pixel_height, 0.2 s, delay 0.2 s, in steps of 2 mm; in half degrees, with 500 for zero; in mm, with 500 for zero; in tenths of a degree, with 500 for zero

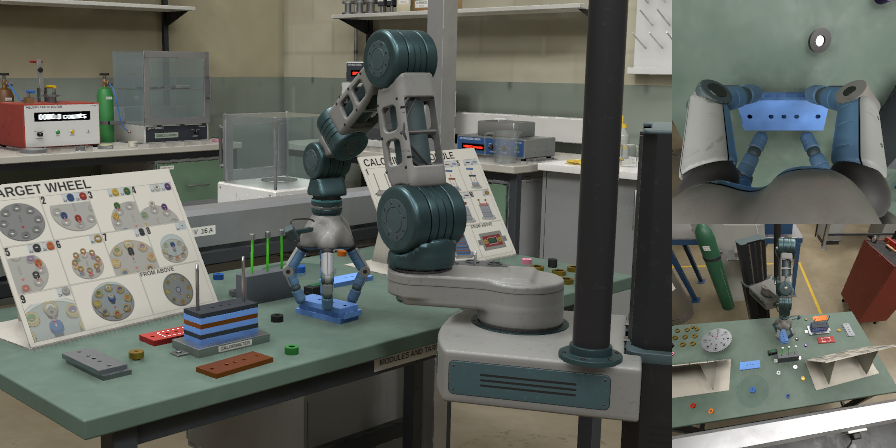R -15 440 1812, 0 100 0, -4 0 100, 81, tips 0 -51 157, 49 0 157, 0 49 157, -49 0 157. Base. Camera 1342, 0 16 99, 100 -1 0

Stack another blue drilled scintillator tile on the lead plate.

R325298447500500500510t500495500i506500500m500506500r495500500 B500500500
